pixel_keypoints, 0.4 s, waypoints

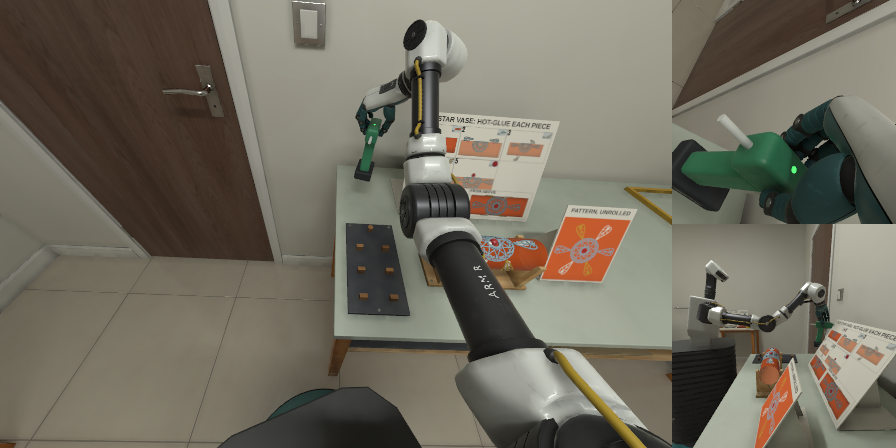R 103 -262 626, -1 41 91, -97 -23 9, 26, tips 16 25 124, 21 66 126, 4 67 125, -12 66 122, -27 62 109. Base. Camera 501, 6 -67 -74

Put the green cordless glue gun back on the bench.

R540339598538389586528387580t500529490i499483495m500492497r501495499l500500500 B500500500
